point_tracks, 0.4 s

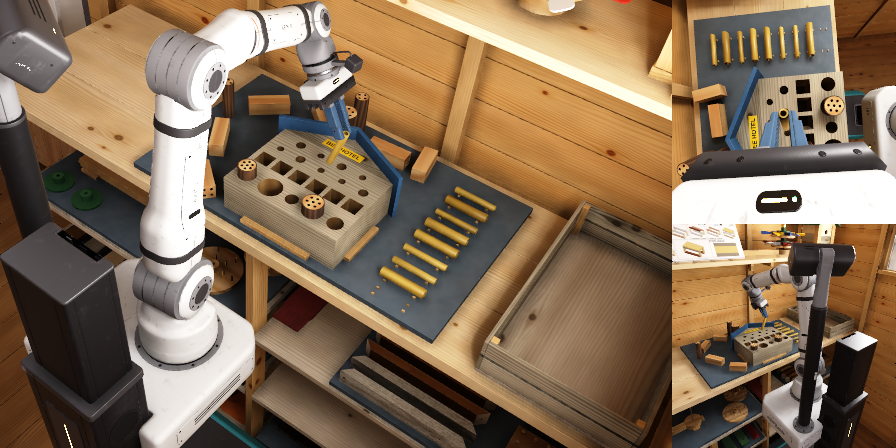R 11 -185 1502, 28 83 48, -57 55 -61, 13. Base. Camera 2049, 9 -70 -71
0: (323.2, 73.8, 1.444)
1: (345.5, 125.7, 1.512)
2: (336.0, 133.8, 1.492)
base: (0.000, 0.000, 0.000)

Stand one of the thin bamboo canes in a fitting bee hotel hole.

0: (295.0, 60.0, 1.513)
1: (327.0, 110.0, 1.555)
2: (321.2, 114.6, 1.542)
